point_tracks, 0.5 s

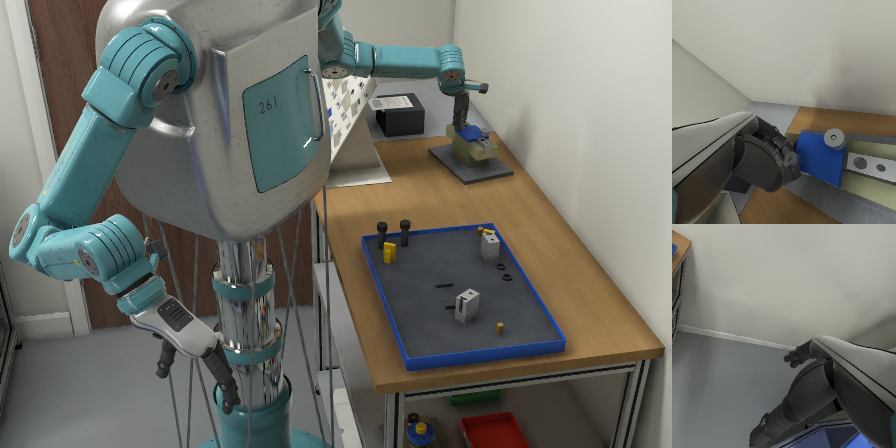R -188 217 1176, 1 85 52, 86 26 -44, 96, tips 15 -12 123, 21 106 124, 4 106 125. L 309 -255 2206, 1 85 52, -28 50 -82, 14, tips 17 -32 124, 23 -64 126, 5 -59 124. Base. Camera 1888, -1 -85 -52
0: (186.8, 312.8, 1.114)
1: (162.3, 369.7, 1.202)
2: (230.2, 398.9, 1.151)
3: (0.015, -0.012, 0.123)
4: (0.021, 0.106, 0.124)
5: (0.004, 0.106, 0.125)
10: (460.3, 77.7, 2.144)
11: (456.0, 125.1, 2.192)
12: (458.2, 119.6, 2.220)
13: (0.017, -0.032, 0.124)
14: (0.023, -0.064, 0.126)
15: (0.005, -0.059, 0.124)
base: (0.000, 0.000, 0.000)

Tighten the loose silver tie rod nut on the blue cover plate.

0: (187.0, 312.6, 1.114)
1: (162.4, 369.6, 1.202)
2: (230.4, 398.7, 1.151)
10: (461.1, 77.2, 2.145)
11: (455.0, 122.9, 2.202)
12: (460.5, 120.8, 2.213)
13: (0.018, -0.066, 0.108)
14: (0.020, -0.042, 0.117)
15: (0.006, -0.047, 0.118)
